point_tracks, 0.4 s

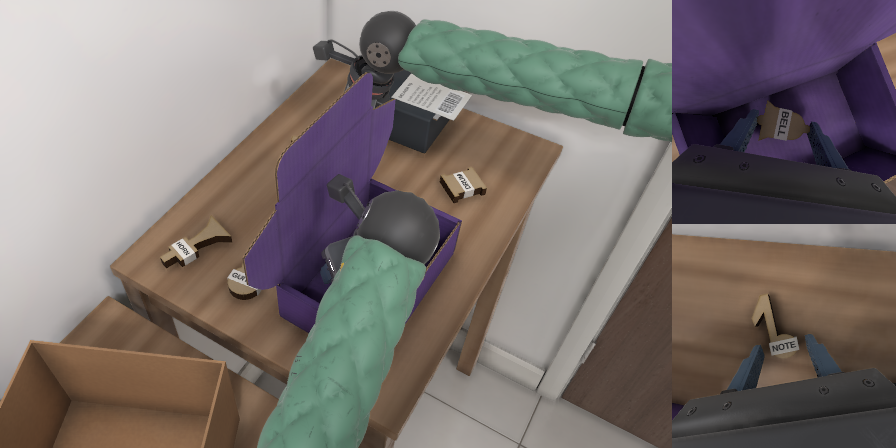R 3 -151 1100, -36 55 76, 21 -74 64, 58. L 24 58 893, -20 24 95, 91 -30 27, 69. Base. Camera 764, 1 -65 -76
0: (364.7, 84.4, 1.009)
1: (331.8, 149.9, 1.075)
2: (341.3, 119.6, 1.125)
10: (375.5, 247.3, 0.779)
11: (381.4, 255.0, 0.905)
12: (323.1, 275.4, 0.881)
base: (0.000, 0.000, 0.000)

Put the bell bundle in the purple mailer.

0: (364.0, 87.8, 1.014)
1: (333.7, 144.8, 1.092)
2: (338.3, 130.0, 1.117)
10: (374.5, 260.0, 0.797)
11: (384.6, 264.3, 0.925)
12: (319.0, 287.6, 0.897)
